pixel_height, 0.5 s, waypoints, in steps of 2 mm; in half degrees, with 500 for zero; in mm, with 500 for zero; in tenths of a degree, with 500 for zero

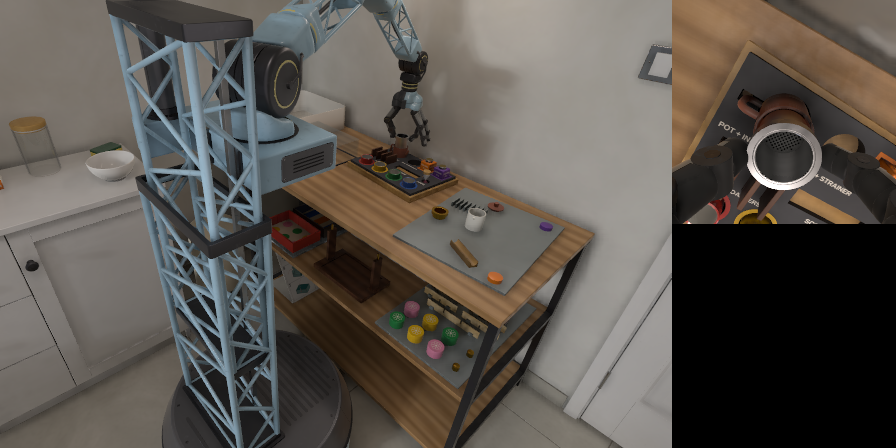R 296 600 1568, 0 100 -1, 92 0 -39, 52, tips 0 -39 175, 30 95 176, 0 37 178, -30 95 176. Base. Camera 1499, 3 55 83, 100 -5 0

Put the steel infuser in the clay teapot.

R401137443500500500485t500509498i500500500m500485497r500501500 B500500500
